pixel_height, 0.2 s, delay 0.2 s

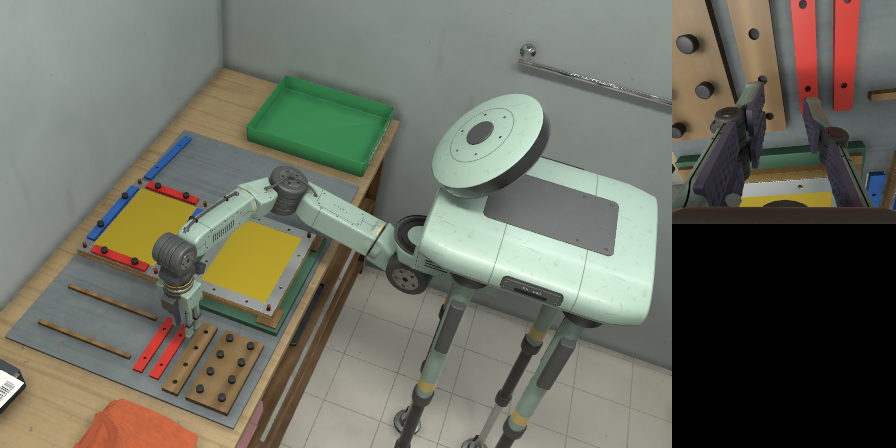R -223 1348 939, 2 100 0, -89 1 46, 31. Base. Camera 1457, 7 72 69, 100 -10 0

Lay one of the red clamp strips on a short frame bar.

R167327108500485502500 B500500500
